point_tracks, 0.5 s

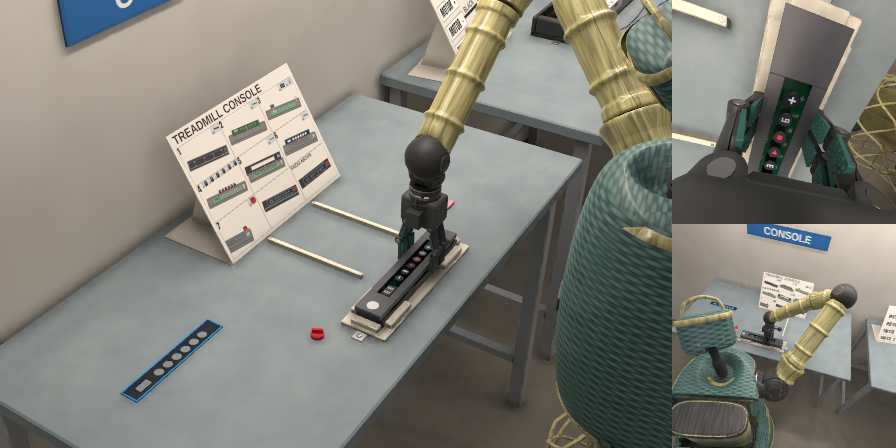R 176 62 1881, 0 82 57, 84 31 -45, 58. Base. Camera 1171, 0 -82 -57
0: (423.3, 204.7, 1.813)
1: (403.8, 247.2, 1.899)
2: (437.1, 259.4, 1.864)
base: (0.000, 0.000, 0.000)

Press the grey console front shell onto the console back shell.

0: (422.9, 208.4, 1.817)
1: (405.3, 251.2, 1.901)
2: (434.6, 262.0, 1.870)
